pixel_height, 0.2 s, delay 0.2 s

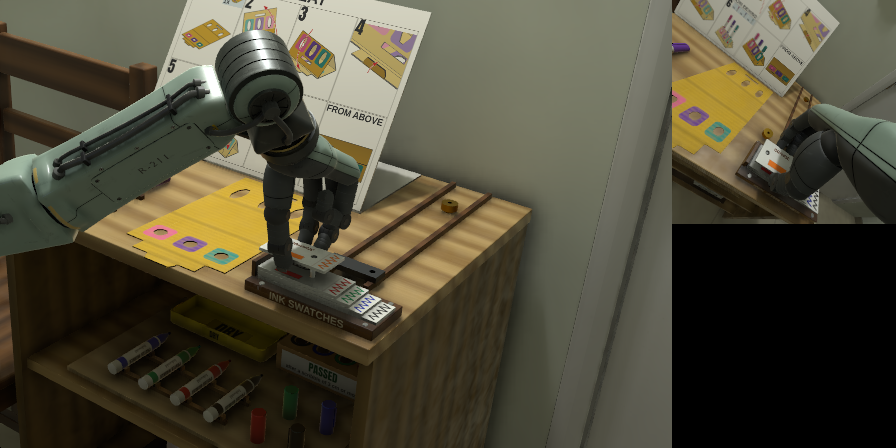R 0 477 937, 1 100 0, 53 0 85, 39, tips 19 25 149, 31 84 150, 8 84 150, -14 51 68. Camera 537, 4 43 90, 100 -9 0

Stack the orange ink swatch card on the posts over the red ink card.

R298249056500500500485t501511498i499495499m501494499r500500500
